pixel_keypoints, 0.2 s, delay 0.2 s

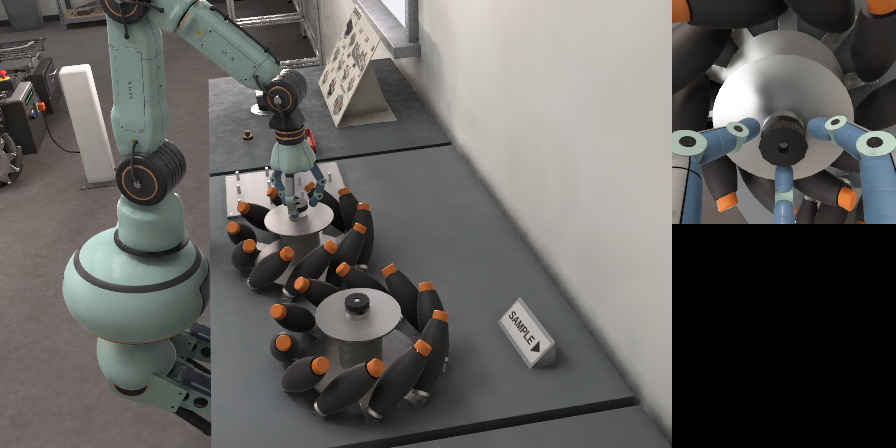R -81 -43 1565, 7 86 51, 77 28 -58, 49, tips 0 -33 146, 28 16 147, -28 16 147. Base. Camera 895, -7 -86 -51

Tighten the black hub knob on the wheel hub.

R457392500447472485475466515t500500500i500500500m500500500 B500500500
